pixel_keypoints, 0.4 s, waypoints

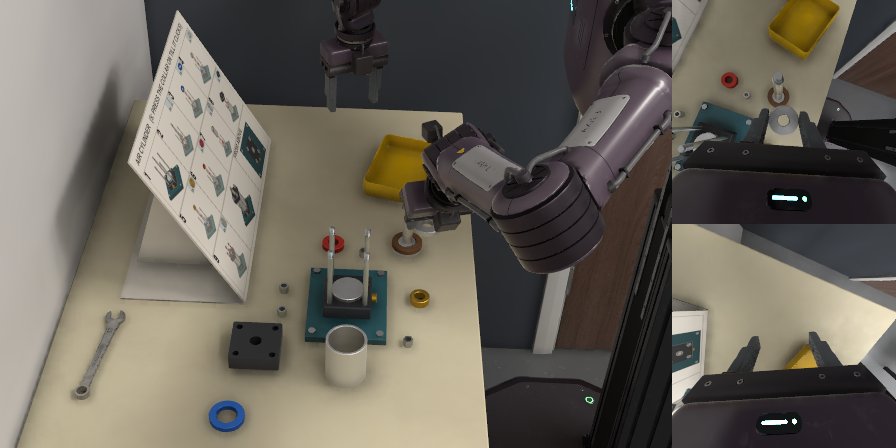R 30 -223 1897, -2 76 65, 92 -24 31, 70. L 140 -8 1611, -13 31 94, 98 -13 17, 43. Base. Camera 1995, 2 -76 -65

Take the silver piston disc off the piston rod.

R516226500491321500537306500 L607525530606554527574561529 B500500500
